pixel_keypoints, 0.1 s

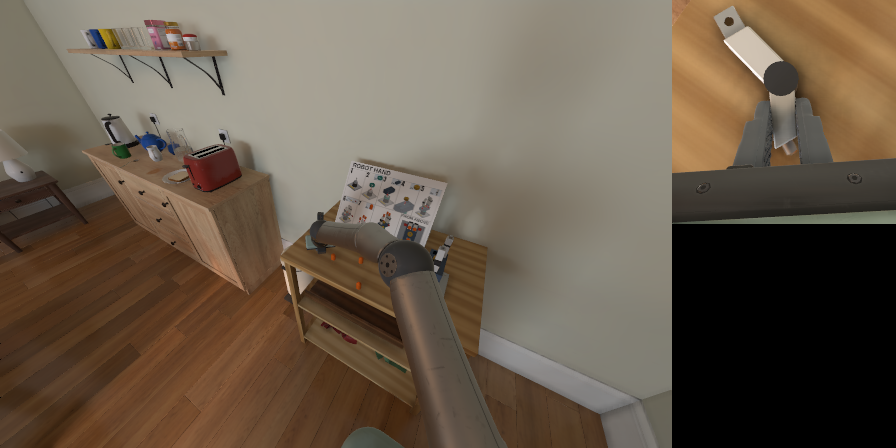R -66 98 944, -8 33 94, 99 -10 12, 17. Base. Camera 1485, 0 -78 -63

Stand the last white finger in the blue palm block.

R484521496481532498486532496 B500500500
